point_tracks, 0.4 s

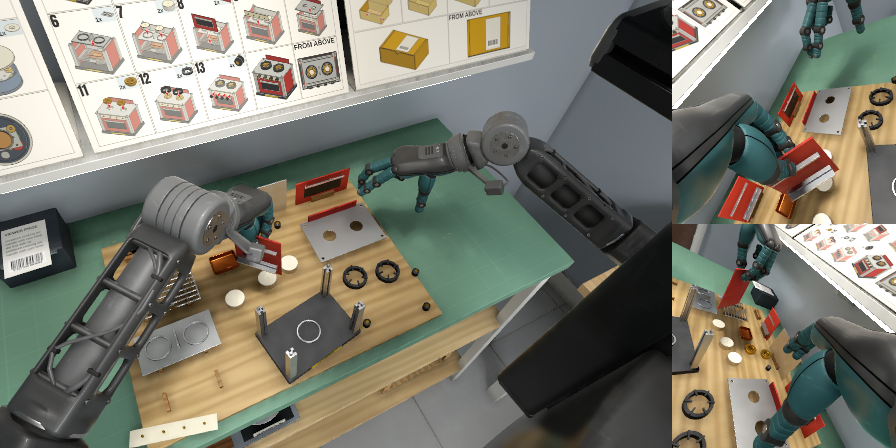R 104 -50 813, -34 56 76, -93 -31 -20, 96, tips 15 -12 123, 23 106 124, 6 106 125, -10 40 66. L -129 25 709, -5 56 82, -34 76 -54, 0, tips 15 -39 125, 24 -55 126, 6 -54 126, -10 -41 61. Base. Camera 798, 9 -61 -79
0: (422.5, 153.0, 0.723)
1: (418.3, 206.2, 0.825)
2: (362.1, 186.5, 0.802)
3: (0.015, -0.012, 0.123)
4: (0.023, 0.106, 0.124)
5: (0.006, 0.106, 0.125)
6: (-0.010, 0.040, 0.066)
10: (247.4, 192.6, 0.610)
11: (252.8, 243.1, 0.704)
12: (258.3, 233.5, 0.715)
13: (0.015, -0.039, 0.125)
14: (0.024, -0.055, 0.126)
15: (0.006, -0.054, 0.126)
16: (-0.010, -0.041, 0.061)
base: (0.000, 0.000, 0.000)

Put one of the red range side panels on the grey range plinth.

0: (422.5, 152.9, 0.723)
1: (418.3, 206.1, 0.825)
2: (362.2, 186.3, 0.802)
10: (305.7, 191.7, 0.591)
11: (303.6, 243.3, 0.685)
12: (311.8, 235.0, 0.694)
13: (0.015, -0.044, 0.123)
14: (0.023, -0.053, 0.125)
15: (0.006, -0.052, 0.125)
